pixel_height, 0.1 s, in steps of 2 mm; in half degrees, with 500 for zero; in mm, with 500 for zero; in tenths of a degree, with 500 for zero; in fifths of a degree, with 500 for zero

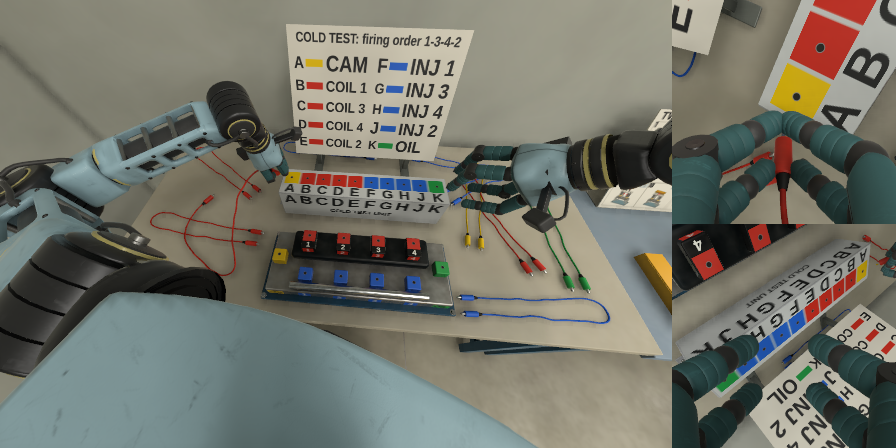R 224 295 259, -49 76 44, -72 -63 29, 30, tips 19 -23 131, 19 23 131, -19 23 131, -19 -23 131. L -151 416 430, 6 92 39, 32 35 -88, 0, tips 19 4 130, 19 -7 131, -19 -13 131, -19 12 131. Base. Head 25 58. Camera 1391, 0 85 53, 100 0 0

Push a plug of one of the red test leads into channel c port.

R465185548500500500499t500500499i500500500m500500500r500500500 L289164491490510513500t500490495i500516492m500517492r500483492 B500500500
